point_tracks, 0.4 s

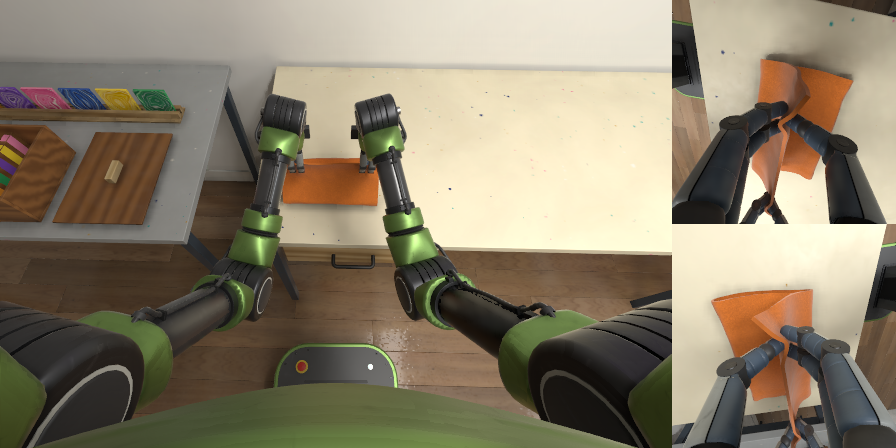R 81 -157 847, 0 52 86, -4 86 -52, 0, tips 0 -5 146, 12 5 147, -12 5 148. L -104 -158 846, 0 51 86, -6 -86 51, 0, tips 0 9 145, 12 -4 147, -12 -5 147. Base. Head 0 63. Camera 1603, 0 -45 -89
0: (369.4, 130.8, 0.744)
1: (365.0, 162.1, 0.852)
2: (365.1, 167.7, 0.842)
3: (0.000, -0.005, 0.146)
4: (0.012, 0.005, 0.147)
5: (-0.012, 0.005, 0.148)
10: (290.9, 130.5, 0.743)
11: (296.4, 161.7, 0.851)
12: (296.4, 167.4, 0.841)
13: (0.000, 0.009, 0.145)
14: (0.012, -0.004, 0.147)
15: (-0.012, -0.005, 0.147)
base: (0.000, 0.000, 0.000)
head: (0.001, 1.100)

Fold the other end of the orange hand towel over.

0: (368.2, 119.5, 0.790)
1: (364.1, 154.7, 0.890)
2: (364.2, 159.3, 0.878)
3: (0.000, 0.026, 0.124)
4: (0.012, -0.020, 0.133)
5: (-0.012, -0.022, 0.132)
10: (293.4, 119.7, 0.789)
11: (298.4, 154.7, 0.889)
12: (298.4, 159.4, 0.877)
13: (0.000, -0.021, 0.126)
14: (0.012, 0.021, 0.132)
15: (-0.012, 0.021, 0.132)
